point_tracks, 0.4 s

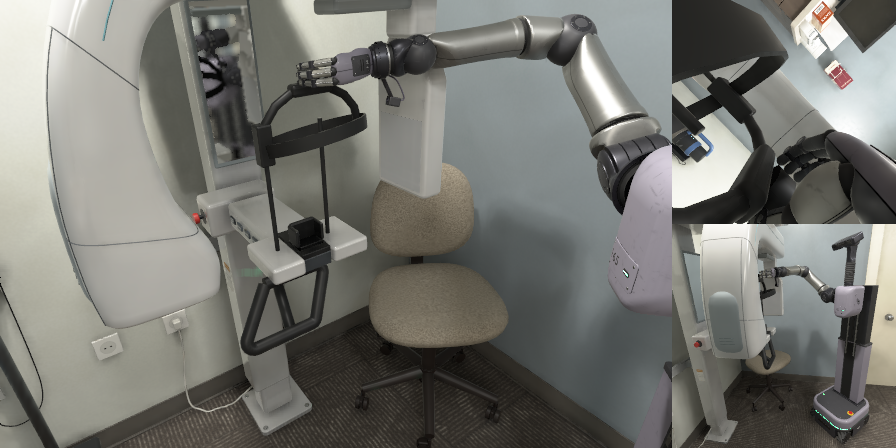R -47 -278 819, -87 -9 49, -48 42 -77, 49, tips 12 9 104, 17 70 105, 4 70 105, -10 70 102. Camera 1483, -5 -89 -46
0: (367.7, 71.0, 0.761)
1: (319.5, 73.2, 0.846)
2: (300.5, 78.9, 0.793)
3: (0.012, 0.009, 0.104)
4: (0.017, 0.070, 0.105)
5: (0.004, 0.070, 0.105)
6: (-0.010, 0.070, 0.102)

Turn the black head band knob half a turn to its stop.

0: (367.8, 70.8, 0.761)
1: (318.5, 73.4, 0.842)
2: (302.2, 78.2, 0.797)
3: (0.013, 0.014, 0.104)
4: (0.017, 0.065, 0.105)
5: (0.004, 0.065, 0.105)
6: (-0.010, 0.065, 0.102)
